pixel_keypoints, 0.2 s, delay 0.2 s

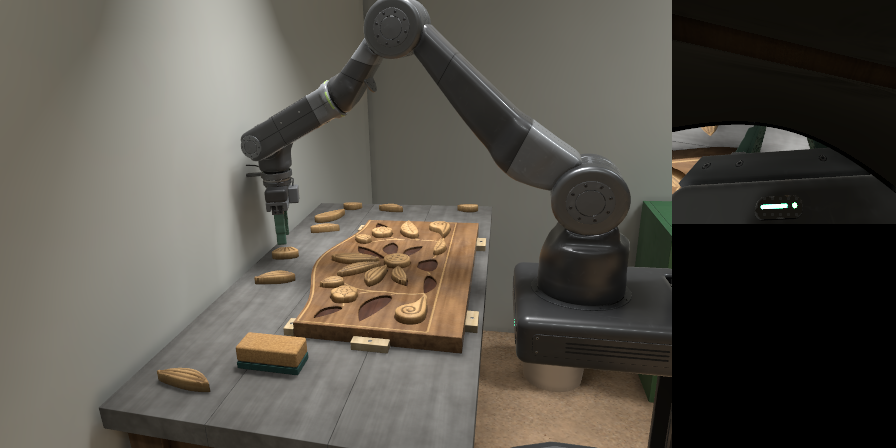R -122 24 1224, 7 94 32, 0 -32 95, 53. Base. Camera 1259, -7 -95 -32

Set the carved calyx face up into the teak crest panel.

R442448503446531503449514503 B500500500
